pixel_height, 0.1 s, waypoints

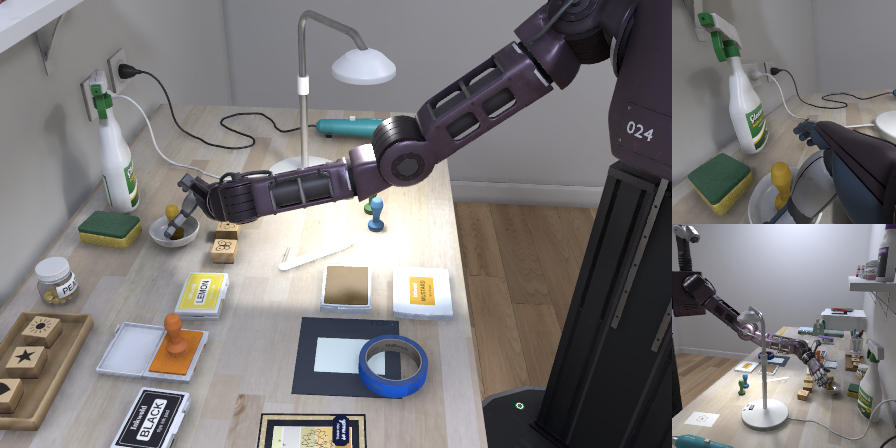R -293 608 925, -79 61 6, 0 -10 100, 81, tips 12 -30 90, 18 108 91, 4 108 93, -11 108 90, -26 103 73. Camera 672, 0 57 82, 100 0 0

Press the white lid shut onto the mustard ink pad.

R169202082t501499499i500502499m500502499r500503498l501503497
